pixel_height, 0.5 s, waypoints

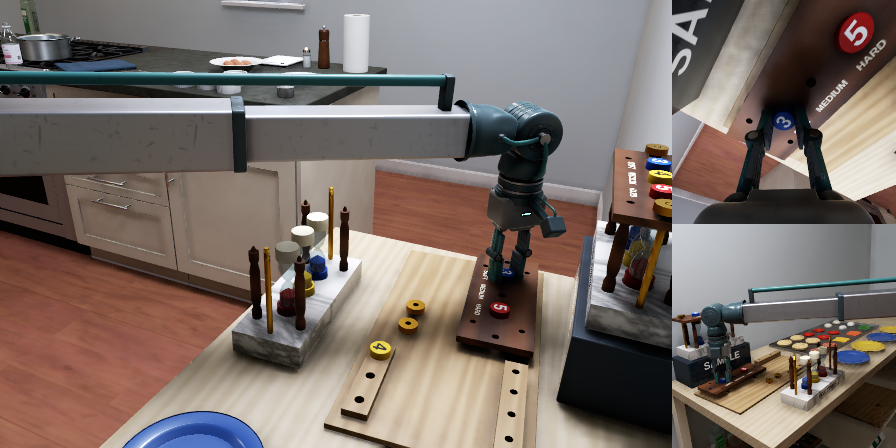R 276 443 765, 1 100 0, -96 1 -29, 26. Base. Camera 488, 1 43 90, 100 -1 0

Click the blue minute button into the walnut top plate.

R505268047500499500489 B499500500
